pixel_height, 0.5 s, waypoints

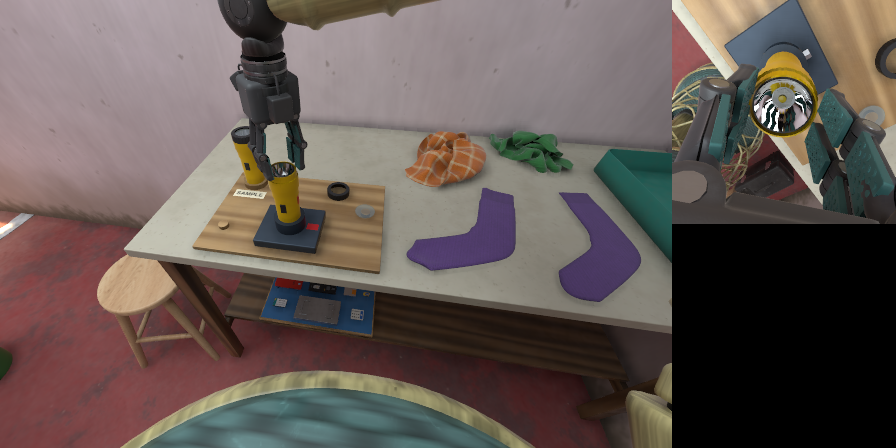R -103 282 438, -1 100 0, 84 0 54, 50. Camera 486, 0 72 70, 100 0 0

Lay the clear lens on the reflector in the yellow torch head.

R283152218500499500505
